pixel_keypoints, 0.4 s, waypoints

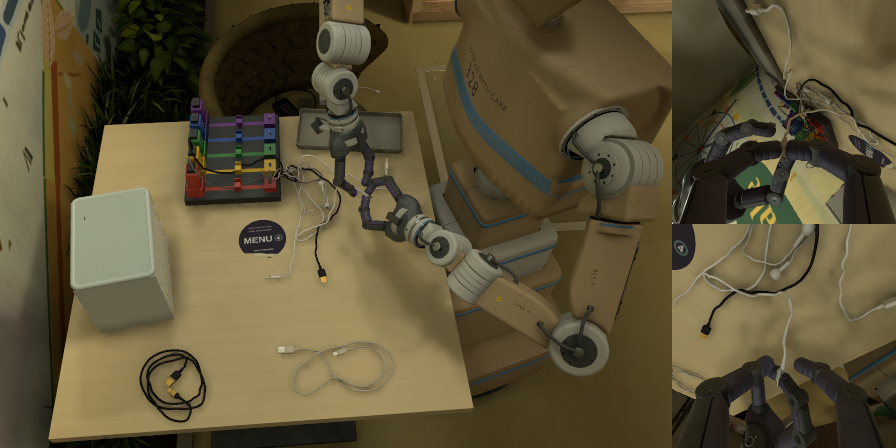R 46 -79 1285, 21 74 64, 65 -59 47, 20, tips 0 -19 146, 0 18 146. L 58 -63 1287, -62 -47 63, -37 88 29, 1, tips 0 9 129, 0 -8 130. Base. Camera 1124, 1 -57 -82

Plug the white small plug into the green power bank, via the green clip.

R516363521520451499532441499t500500500i500500500 L568493503526457501527448500t500479482i500532468 B500500500
